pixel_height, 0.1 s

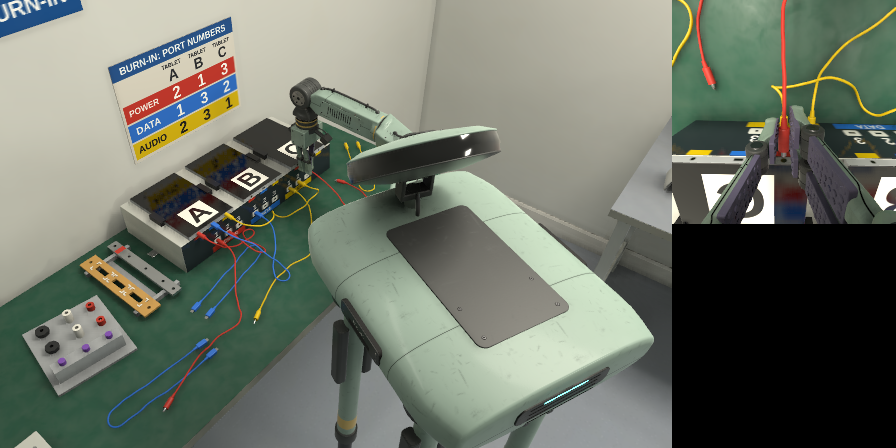R -73 1007 1366, 0 100 0, -60 0 -80, 10. Base. Camera 1125, 1 67 74, 100 -1 0

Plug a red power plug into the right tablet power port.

R306164118500500500490 B500500500
